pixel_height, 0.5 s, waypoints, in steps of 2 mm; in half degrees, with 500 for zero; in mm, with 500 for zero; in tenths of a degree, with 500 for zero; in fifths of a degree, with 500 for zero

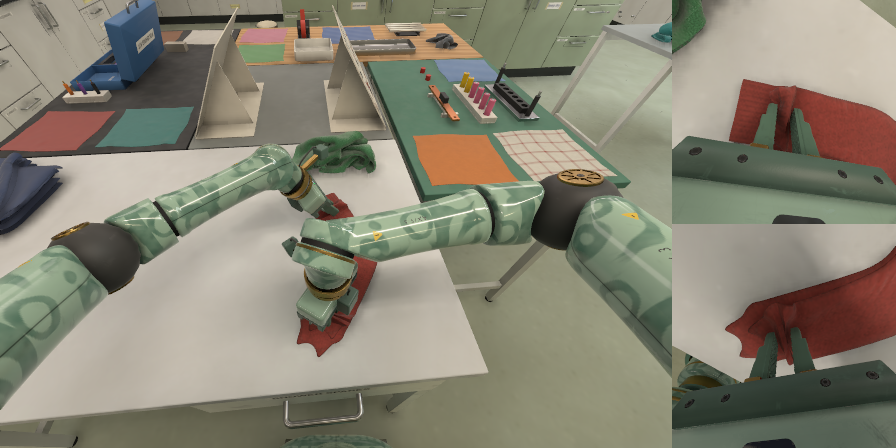R -12 491 197, -1 100 0, 51 1 86, 19. L -13 489 464, 51 82 27, 47 0 -88, 19. Base. Head 0 50. Camera 1331, 0 77 64, 100 0 0

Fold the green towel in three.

R325318419500500500525 L328204421500500500523
